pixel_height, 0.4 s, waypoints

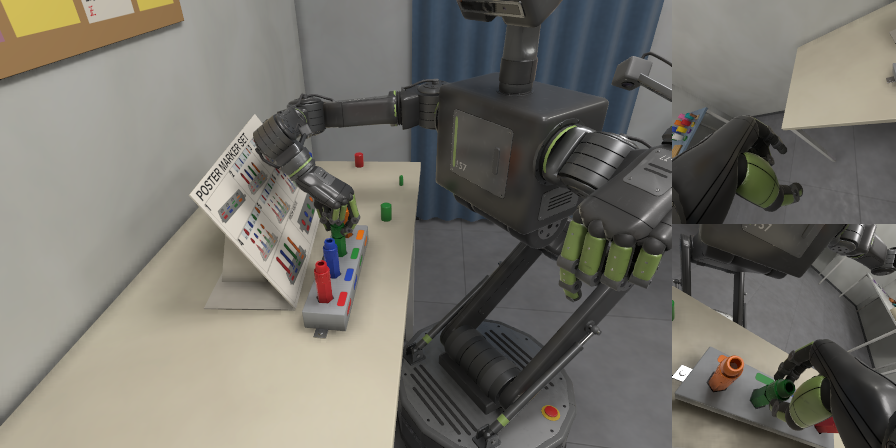R -38 487 766, -1 100 0, 95 1 -32, 20, tips 15 28 124, 24 64 125, 6 63 125, -10 43 56, -22 42 51. L 235 298 336, 0 100 1, 93 0 37, 27, tips 15 -17 125, 15 -75 125, 6 -44 74, -10 -41 66, -21 -39 59. Base. Camera 599, -4 53 85, 100 8 0

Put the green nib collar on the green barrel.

R336225112500572499486t500516496i499494498m500491496r500500500l501499501 L596279301500500501501t500500500i500499500m500500500r500500500l499499499 B500500500
